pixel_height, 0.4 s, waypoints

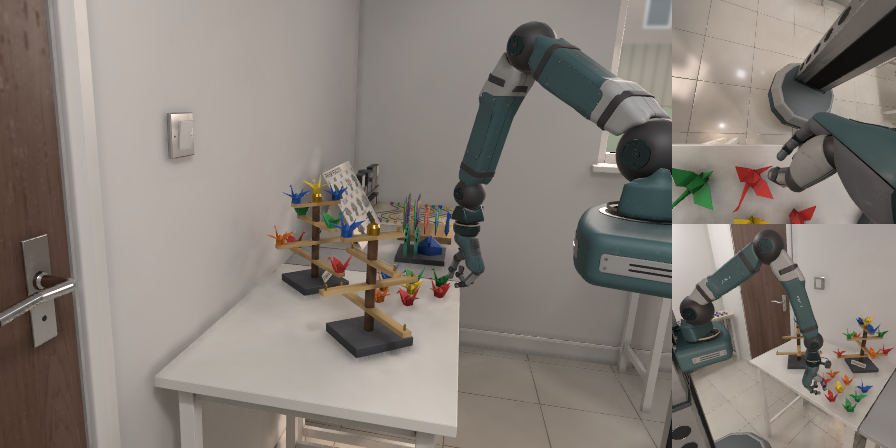R 323 441 1268, -36 80 48, 48 60 -64, 6, tips 15 32 124, 16 62 125, 7 44 74. Base. Camera 506, 1 23 97, 100 -3 0

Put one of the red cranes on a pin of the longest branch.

R447289028500500500501t500500500i500499500m500500500 B500500500
